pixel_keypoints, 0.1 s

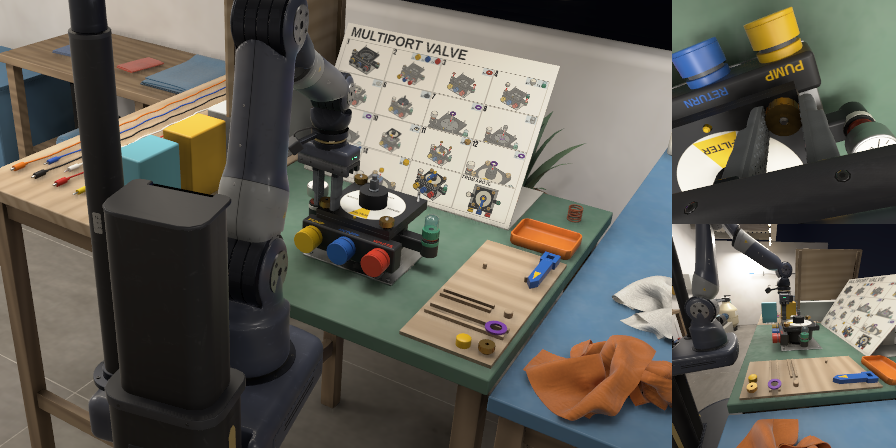R -18 -45 1651, -5 88 47, -83 -30 47, 26. Base. Camera 870, 4 -88 -48

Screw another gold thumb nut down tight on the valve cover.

R493378500494466504485462496 B500500500
